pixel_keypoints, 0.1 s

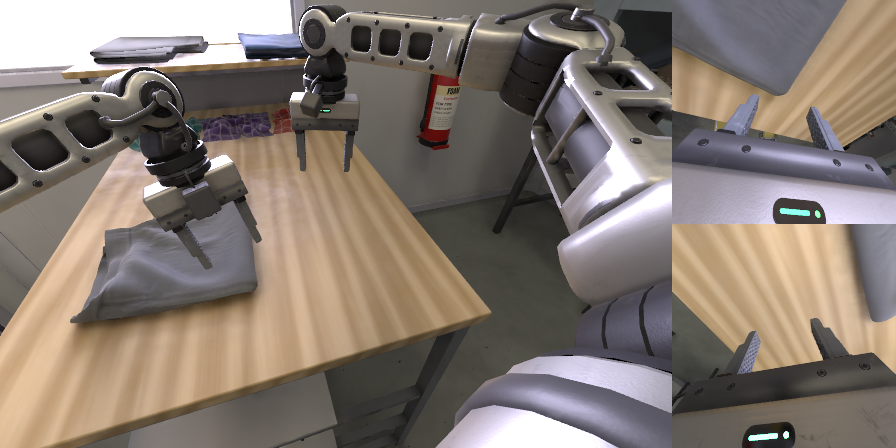R -21 -114 537, -3 77 64, -100 -1 -4, 71. L -158 33 423, 23 79 57, 83 -47 31, 68. Base. Head -34 40. Camera 1191, 0 -77 -64

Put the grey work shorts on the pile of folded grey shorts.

R488310500 L365427538421516537365547537 B500500500
